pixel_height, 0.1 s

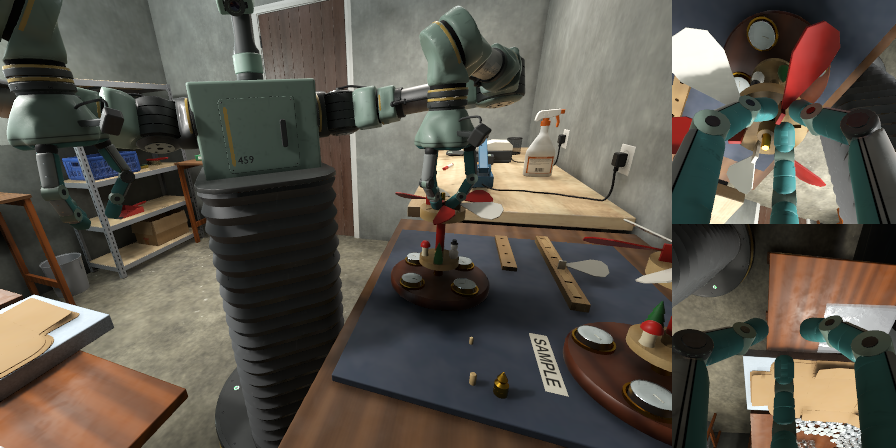R -343 109 390, 0 100 0, -72 0 -69, 31, tips 0 -23 146, 20 12 147, -20 12 146. L 176 155 508, 1 100 1, -76 1 -65, 12, tips 0 13 146, 13 -7 147, -12 -6 146. Base. Camera 352, -2 35 94, 100 6 0

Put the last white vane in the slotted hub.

R089212243500500500499t500500500i500500500m500500500 L441193207500500500504t500503500i501499499m498498500 B500500500
